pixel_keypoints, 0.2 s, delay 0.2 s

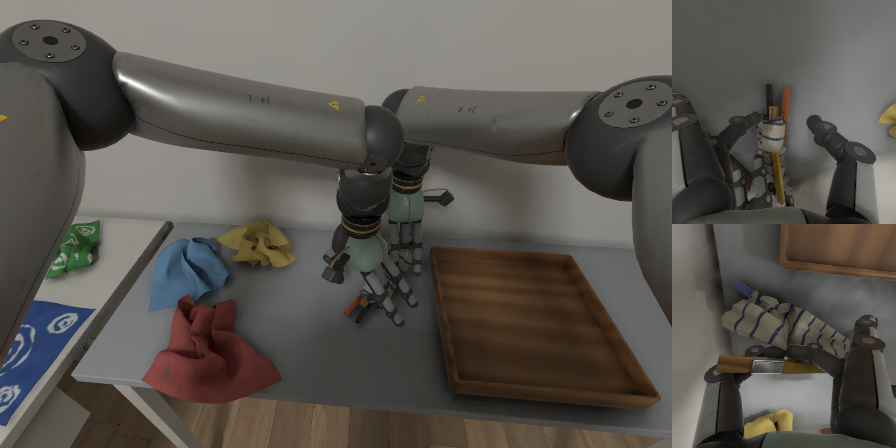R 131 39 712, 0 76 65, 8 65 -76, 0, tips 0 -8 129, 23 86 142, 0 9 131, -23 82 143. L 35 114 600, -2 75 66, -80 -40 44, 52, tips 0 36 145, 23 -101 131, 0 -34 147, -23 -102 129. Base. Camera 552, 0 -76 -66

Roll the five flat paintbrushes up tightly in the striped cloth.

R566458500558518503560531496t500502499i500505496m500495497r500500500 L524521500505579497536605502t500500500i500498498m500500500r500500500
